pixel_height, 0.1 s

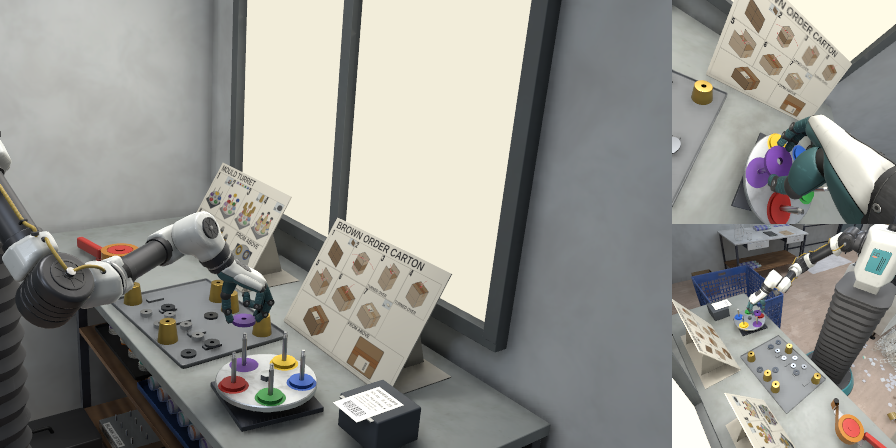R -147 665 1368, 0 100 0, 93 0 36, 43, tips 15 16 125, 24 74 126, 7 73 125, -10 41 61, -21 40 55. Base. Camera 827, 2 31 95, 100 -7 0

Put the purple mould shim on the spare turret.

R244317163500501500485t500505500i500497500m499498500r500500500l500500500 B500500500
